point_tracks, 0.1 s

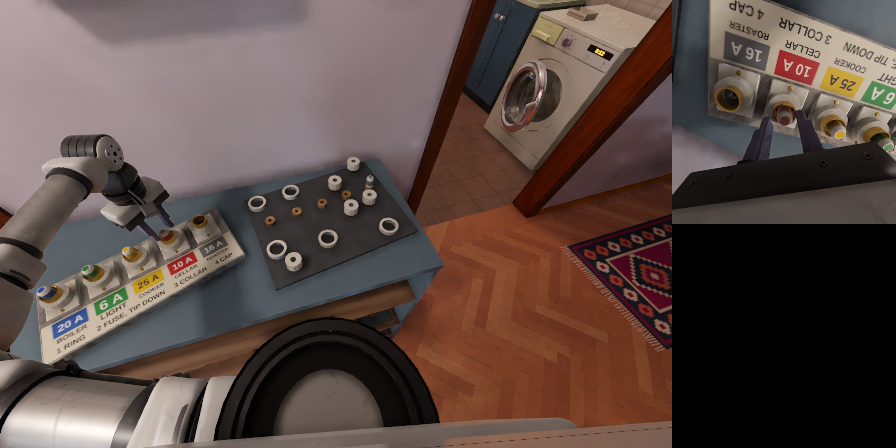R -421 13 645, 0 60 80, -39 74 -55, 33. Base. Camera 1419, 0 -60 -80
0: (129.5, 194.2, 0.549)
1: (168.2, 220.4, 0.660)
2: (151.5, 236.9, 0.631)
base: (0.000, 0.000, 0.000)

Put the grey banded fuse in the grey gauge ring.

0: (135.8, 181.5, 0.534)
1: (174.3, 210.5, 0.645)
2: (157.5, 227.0, 0.616)
